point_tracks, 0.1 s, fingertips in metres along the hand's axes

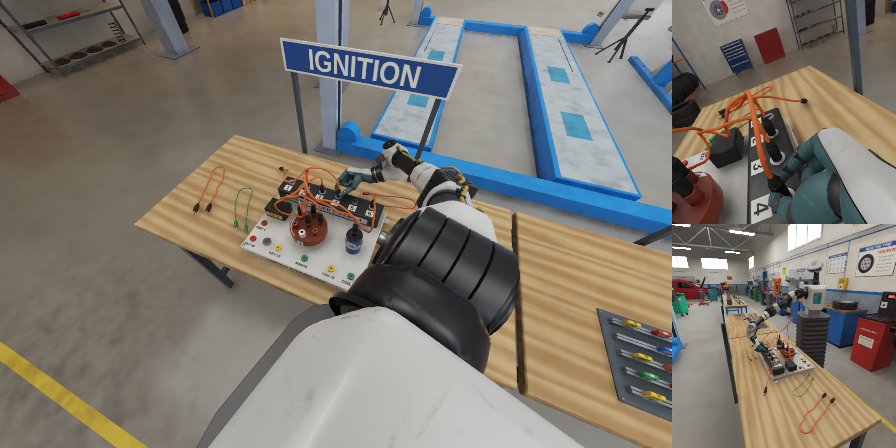R 15 -120 845, -65 74 18, -61 -65 45, 2, tips 16 36 123, 17 61 125, 7 45 62, -10 43 56, -22 42 50. Base. Head -52 55. Camera 736, 0 -57 -82
0: (360.3, 166.2, 0.823)
1: (340.8, 192.8, 0.840)
2: (337.2, 189.4, 0.850)
3 thumb: (0.016, 0.036, 0.123)
4 index: (0.017, 0.061, 0.125)
5 middle: (0.007, 0.045, 0.062)
6 ring: (-0.010, 0.043, 0.056)
7 little: (-0.022, 0.042, 0.050)
base: (0.000, 0.000, 0.000)
head: (-0.913, 0.961)

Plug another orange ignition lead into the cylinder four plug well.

0: (360.7, 168.2, 0.829)
1: (341.3, 194.6, 0.846)
2: (338.1, 191.5, 0.855)
3 thumb: (0.020, 0.071, 0.105)
4 index: (0.022, 0.026, 0.105)
5 middle: (0.007, 0.045, 0.063)
7 little: (-0.021, 0.042, 0.050)
